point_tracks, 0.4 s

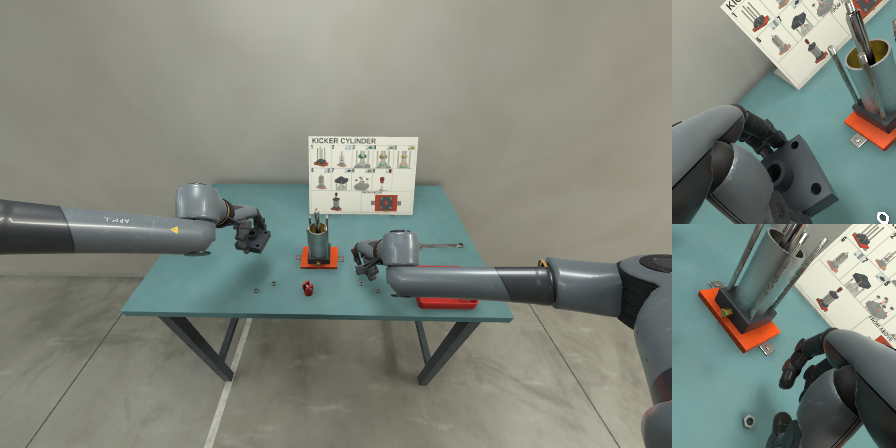R 83 132 703, -1 74 67, -33 -63 70, 12, tips 17 27 107, 26 66 109, 6 43 74, -13 40 67. L -231 40 667, 0 74 67, -19 66 -73, 67, tips 16 -8 124, 28 -92 127, 6 -91 124, -14 -43 57. Base. Head 0 42. Camera 634, 0 -74 -67
0: (367.6, 239.7, 0.623)
1: (365.7, 272.6, 0.692)
2: (361.2, 264.3, 0.714)
3: (0.017, 0.027, 0.107)
4: (0.026, 0.066, 0.109)
5: (0.006, 0.043, 0.074)
6: (-0.013, 0.040, 0.067)
10: (240.5, 202.8, 0.587)
11: (244.4, 248.9, 0.635)
12: (258.5, 226.9, 0.699)
13: (0.016, -0.008, 0.124)
14: (0.028, -0.092, 0.127)
15: (0.006, -0.091, 0.124)
16: (-0.014, -0.043, 0.057)
base: (0.000, 0.000, 0.000)
head: (0.001, 0.733)

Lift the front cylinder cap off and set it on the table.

0: (367.6, 239.8, 0.622)
1: (365.7, 272.7, 0.691)
2: (361.3, 264.4, 0.714)
3: (0.017, 0.026, 0.107)
4: (0.026, 0.067, 0.109)
5: (0.006, 0.044, 0.074)
10: (212.4, 234.4, 0.602)
11: (218.3, 274.7, 0.656)
12: (234.3, 255.5, 0.707)
13: (0.017, -0.030, 0.122)
14: (0.029, -0.088, 0.127)
15: (0.006, -0.075, 0.122)
head: (0.002, 0.733)
